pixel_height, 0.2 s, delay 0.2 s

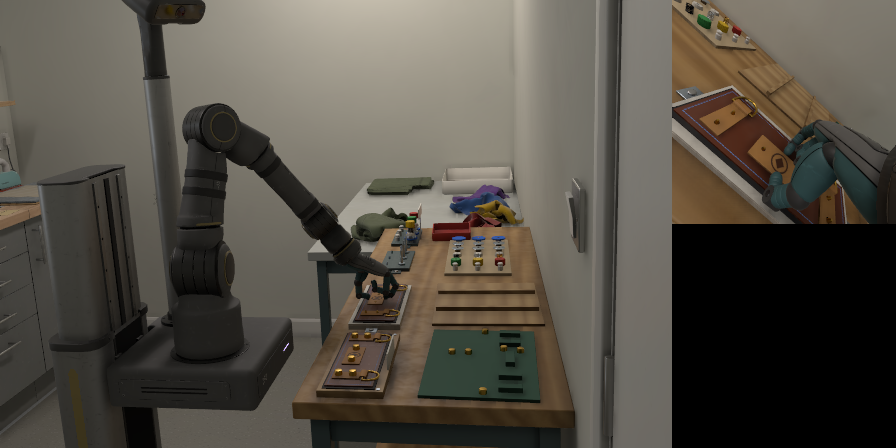R 59 526 1584, 3 99 10, 98 -1 -19, 16, tips 14 19 91, 14 59 91, 5 37 55. Base. Camera 546, -1 22 98, 100 6 0

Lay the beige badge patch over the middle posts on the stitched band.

R377301016500500500485t500502499i500496499m500500500 B500500500
